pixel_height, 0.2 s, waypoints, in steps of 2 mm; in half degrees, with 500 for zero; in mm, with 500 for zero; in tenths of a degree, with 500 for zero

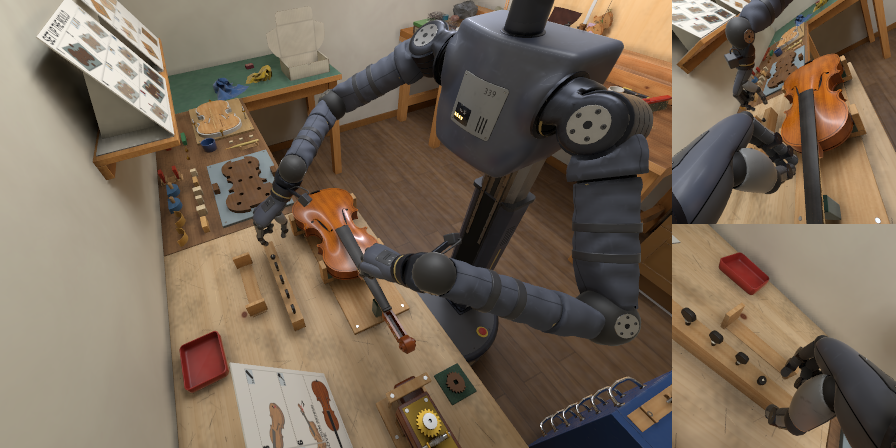R -221 692 595, 1 100 -2, -85 0 -52, 25, tips 15 19 124, 15 74 125, 6 43 74, -10 40 66, -21 39 60. L 64 629 424, -9 98 19, 69 20 -70, 0, tips 15 -42 124, 24 -50 125, 6 -50 125, -10 -41 60, -22 -40 55. Base. Camera 1610, -4 73 68, 100 6 0

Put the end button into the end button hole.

R270245453503513500501t500500500i499501500m500500499r500501500l500500500 L377271490t500498499i499502500m500502500r500500500l500500500 B500500500
